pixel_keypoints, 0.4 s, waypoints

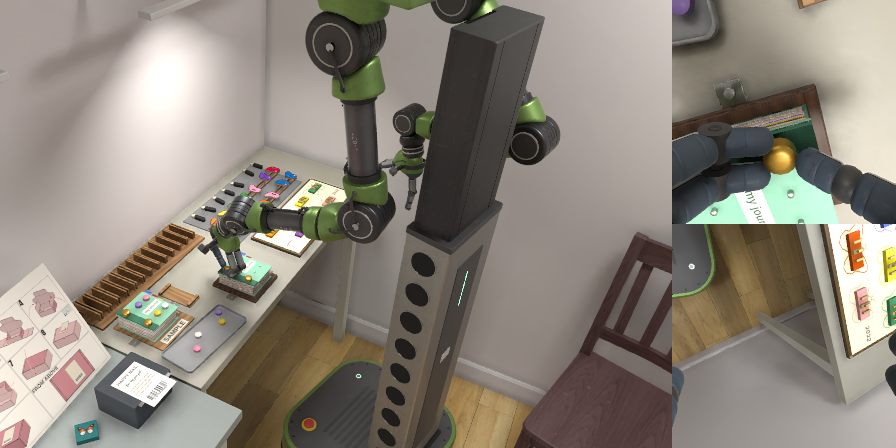R 162 -107 1843, -39 56 73, -68 -71 18, 126, tips 0 -75 146, 12 74 147, -12 74 147. L -296 125 1692, -8 80 59, -68 -48 55, 13, tips 0 15 129, 12 -14 130, -12 -15 131. Base. Camera 1179, 8 -80 -59

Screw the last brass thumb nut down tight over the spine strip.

R573406500i500500500m500500500 L390515500390564499392571501t500497499i500503499m500504499 B500500500
